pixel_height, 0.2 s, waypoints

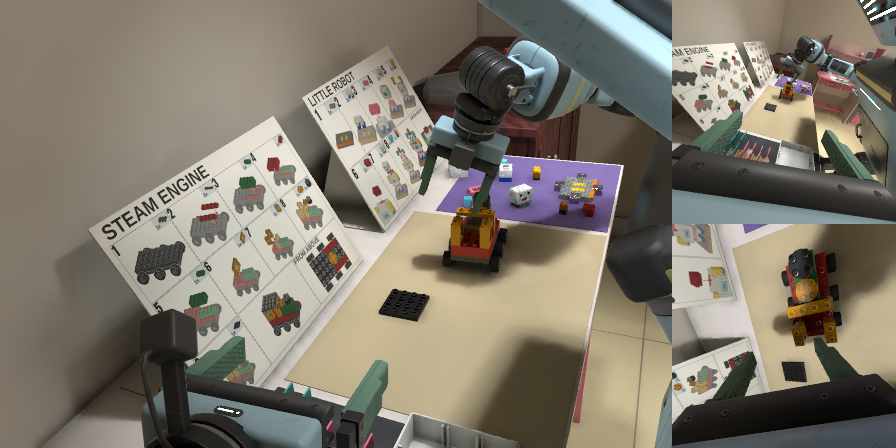R 145 440 894, -26 95 16, 88 30 -37, 80. L -57 311 360, 34 24 91, 94 0 -35, 110. Base. Camera 577, -5 47 88, 100 10 0

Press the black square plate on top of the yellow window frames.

R431221114495501501500 L301365266 B500500500
